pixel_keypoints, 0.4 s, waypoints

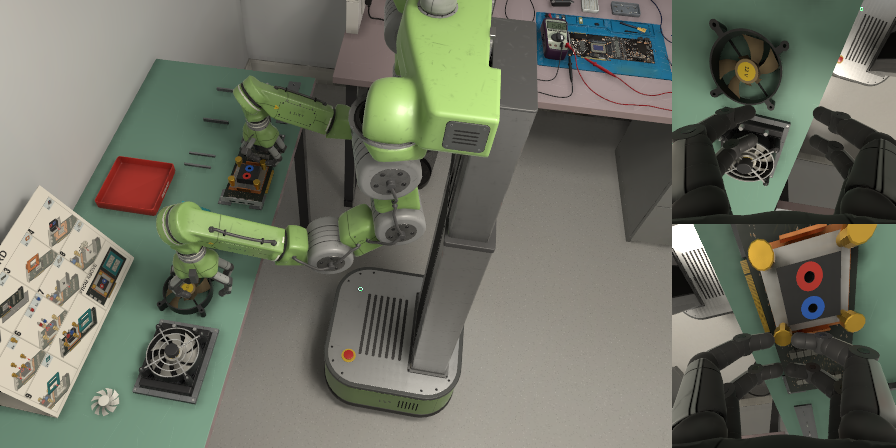R -199 -187 1666, 3 52 85, -93 -30 22, 16, tips 19 -17 132, 18 15 132, -18 9 131, -18 -9 131. L -299 145 1344, 0 58 82, 100 -5 3, 61, tips 18 38 141, 18 -38 140, -18 -39 140, -18 39 140. Base. Camera 1295, 0 -58 -82

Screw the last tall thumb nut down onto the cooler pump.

R420359500431397506417405494t500498499i500503499m500510500r500491500 L359551500388591500350594500t500500500i500500500m500500500r500500500 B500500500
